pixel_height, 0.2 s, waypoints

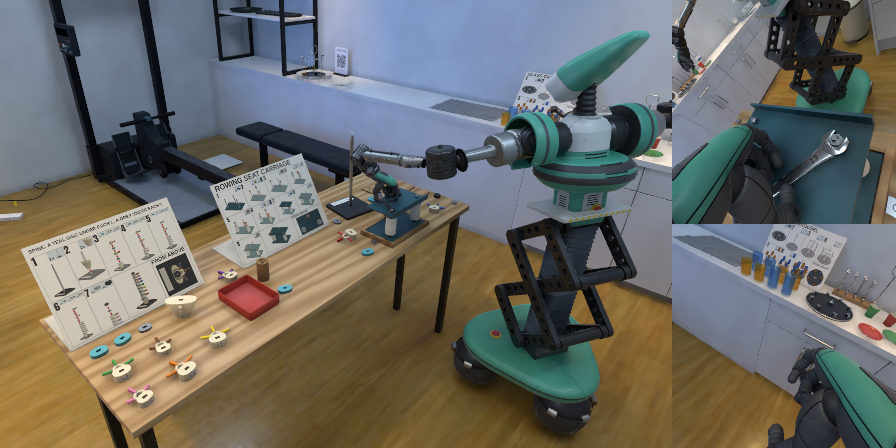R 1024 770 2127, -29 94 19, 54 -1 84, 34, tips 16 13 110, 15 80 110, 6 44 74, -10 40 66, -21 39 60. L 199 822 1615, 1 100 -1, -99 1 -16, 11, tips 17 -28 106, 17 -65 108, 7 -43 74, -10 -40 66, -22 -39 59. Base. Camera 940, 0 49 87, 100 -1 0

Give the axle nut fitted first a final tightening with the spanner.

R552144169500500500501t500500500i500500500m500500500r500500499l500500499 L384202117500488500489t499492497i500500500m499500499r500500499l500500500 B500500500
